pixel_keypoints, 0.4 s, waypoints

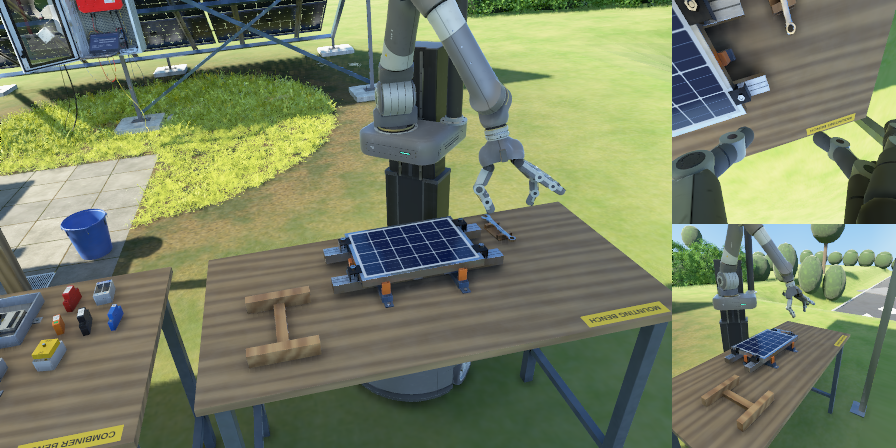R 468 -60 1282, 26 94 22, 95 -20 -25, 80, tips 0 -53 176, 30 125 157, 0 50 178, -30 123 159. Base. Camera 869, -9 -85 -51

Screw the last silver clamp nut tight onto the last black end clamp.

done
